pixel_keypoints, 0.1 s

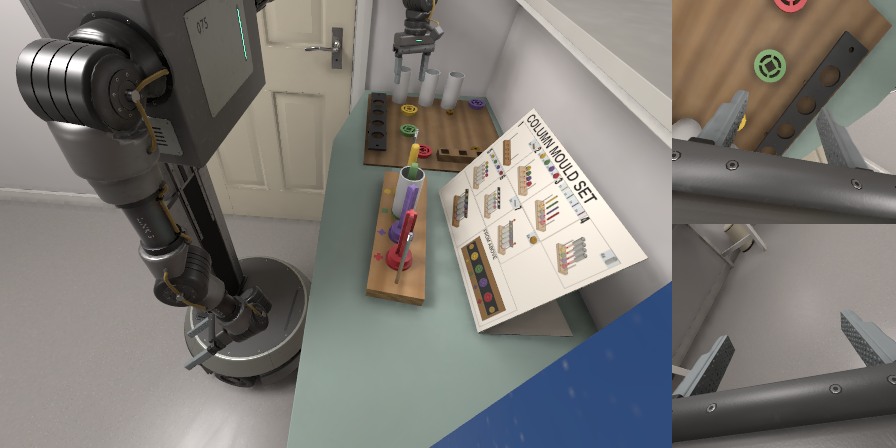R -395 340 893, -82 57 -5, -33 -39 86, 110. L 225 -446 995, 1 76 65, -96 19 -21, 71. Base. Camera 1487, 2 -67 -74

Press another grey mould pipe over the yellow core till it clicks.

R392645500 L577208551557273554583270550 B500500500
